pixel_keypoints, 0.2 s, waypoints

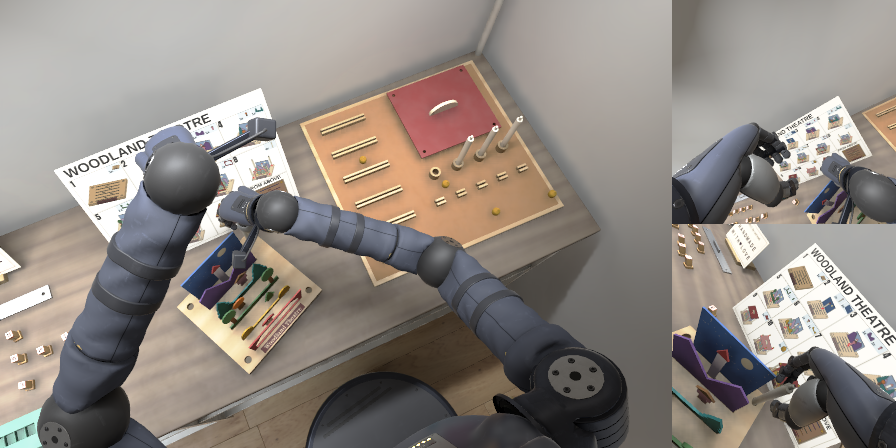R -196 6 1019, 0 33 95, -87 -47 17, 24, tips 15 27 124, 24 66 125, 6 66 126, -10 40 66, -22 40 59. L -200 -70 701, 0 34 94, 56 78 -28, 30, tips 15 -24 124, 21 -69 126, 4 -69 125, -12 -70 122, -27 -72 109. Base. Camera 1083, 0 -33 -94

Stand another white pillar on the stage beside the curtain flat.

R392465476415506478395488479t500499500i500501500r500501500l501500500 L336364499370445500355410499t500500500i500500500m500500500r500500500l500500500 B500500500
